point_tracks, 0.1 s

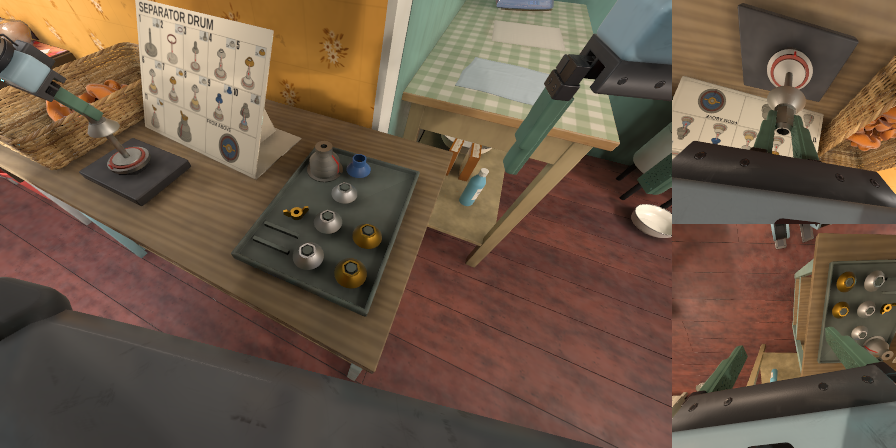R 230 -52 235, 0 59 81, -98 -18 13, 110. L -487 -222 499, 19 22 96, -90 -36 26, 22. Base. Camera 439, 0 -59 -81
0: (761.8, -3.4, 0.137)
1: (665.3, 177.6, 0.226)
2: (509.8, 156.6, 0.243)
10: (-2.1, 59.0, 0.384)
11: (80.2, 107.5, 0.504)
12: (93.9, 112.8, 0.494)
base: (0.000, 0.000, 0.000)

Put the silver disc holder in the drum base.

10: (0.8, 61.9, 0.387)
11: (83.1, 110.0, 0.507)
12: (94.1, 114.2, 0.498)
